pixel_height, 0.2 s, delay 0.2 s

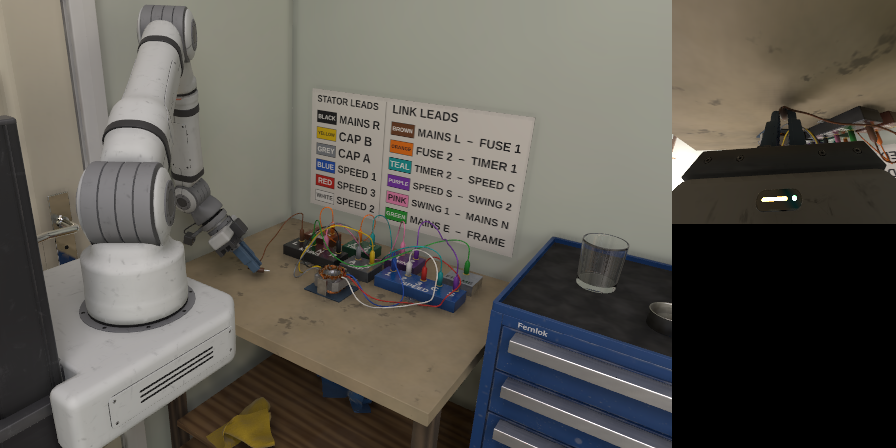R -175 572 1177, 65 76 -3, 8 -3 100, 11. Base. Camera 602, 1 36 93, 100 -3 0

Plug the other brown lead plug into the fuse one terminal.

R256249066522521507489 B500500500
